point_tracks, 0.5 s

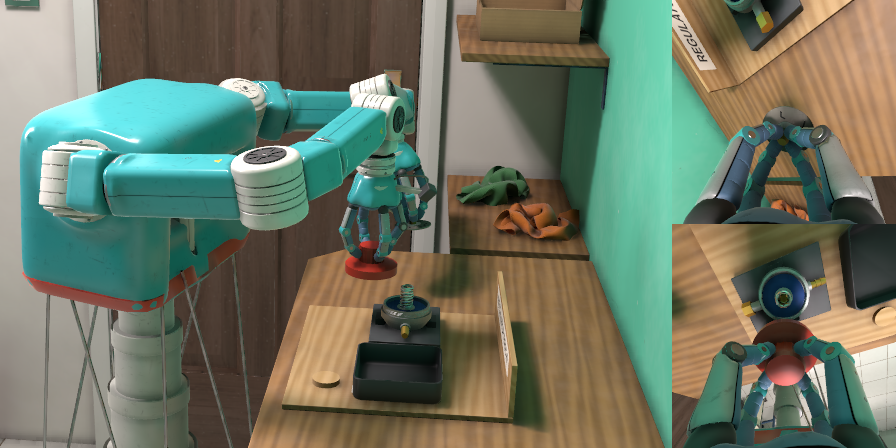R 59 40 1739, -2 95 31, -94 9 -34, 34, tips 0 -22 123, 24 0 122, 0 25 122, -24 0 122. L 131 -16 1918, 31 95 8, -94 32 -12, 7, tips 0 10 123, 10 0 123, 0 -11 123, -10 0 123. Base. Camera 1560, 2 -95 -32
0: (374.6, 175.1, 1.702)
1: (387.7, 246.6, 1.748)
2: (356.2, 249.9, 1.730)
3: (0.000, -0.022, 0.123)
4: (0.024, 0.000, 0.122)
5: (0.000, 0.025, 0.122)
6: (-0.024, 0.000, 0.122)
10: (389.3, 148.0, 1.908)
11: (403.0, 216.0, 1.917)
12: (417.6, 211.1, 1.920)
13: (0.000, 0.010, 0.123)
14: (0.010, 0.000, 0.123)
15: (0.000, -0.011, 0.123)
16: (-0.010, 0.000, 0.123)
base: (0.000, 0.000, 0.000)

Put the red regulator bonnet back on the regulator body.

0: (396.1, 182.0, 1.690)
1: (404.6, 254.3, 1.733)
2: (381.7, 256.7, 1.720)
3: (0.000, 0.006, 0.105)
4: (-0.015, 0.000, 0.095)
5: (0.000, -0.014, 0.095)
6: (0.013, 0.000, 0.096)
10: (389.1, 147.8, 1.908)
11: (404.8, 215.1, 1.917)
12: (415.5, 211.5, 1.919)
13: (0.000, 0.002, 0.118)
14: (-0.003, 0.000, 0.116)
15: (0.001, 0.002, 0.116)
16: (0.004, 0.000, 0.115)
base: (0.000, 0.000, -0.001)
